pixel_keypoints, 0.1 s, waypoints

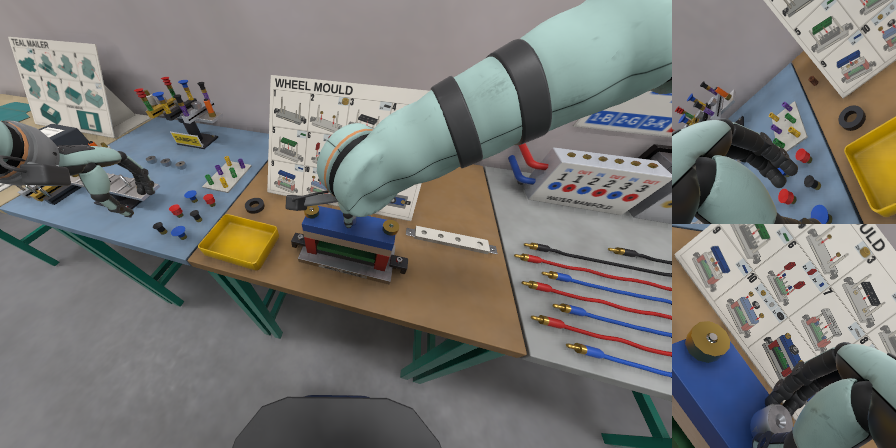R 25 -15 425, 1 64 77, 10 -76 64, 19, tips 13 23 105, 20 53 106, 5 55 105. L -324 -40 362, 1 64 77, -2 77 -64, 37, tips 13 -15 104, 20 -64 106, 6 -64 105. Base. Head 1 39. Camera 1304, 0 -64 -76

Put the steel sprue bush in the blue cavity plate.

R516411515511497522513482500t501512497i500493498m500495498 L232354501289482496311442505t500500500i501499500 B500500500 E501500
